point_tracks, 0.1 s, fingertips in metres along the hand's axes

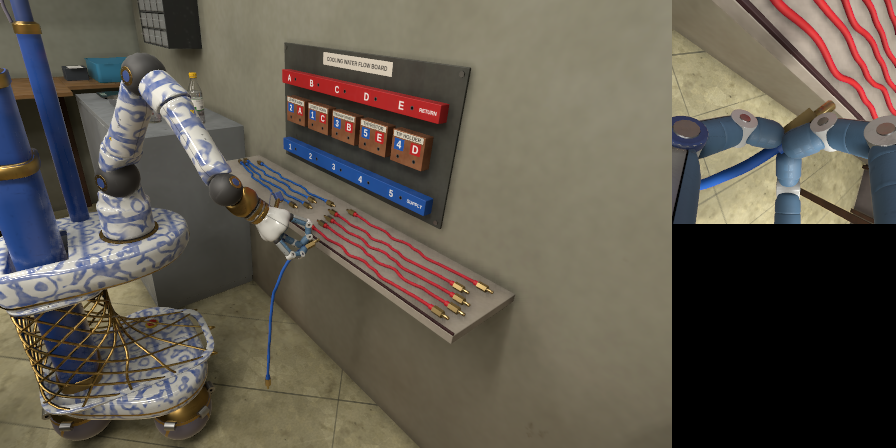R -77 58 1020, 67 54 51, 60 2 -80, 6, tips 0 -9 133, 6 4 126, -12 11 133. Base. Camera 1314, 4 -89 -46
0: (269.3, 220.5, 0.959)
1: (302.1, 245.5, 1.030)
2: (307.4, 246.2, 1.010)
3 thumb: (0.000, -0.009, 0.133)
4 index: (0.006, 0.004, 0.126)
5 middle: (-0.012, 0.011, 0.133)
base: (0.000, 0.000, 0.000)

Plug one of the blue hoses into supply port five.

0: (269.1, 213.0, 0.950)
1: (302.7, 239.0, 1.019)
2: (306.9, 239.4, 1.003)
3 thumb: (0.000, 0.000, 0.127)
5 middle: (-0.003, 0.002, 0.125)
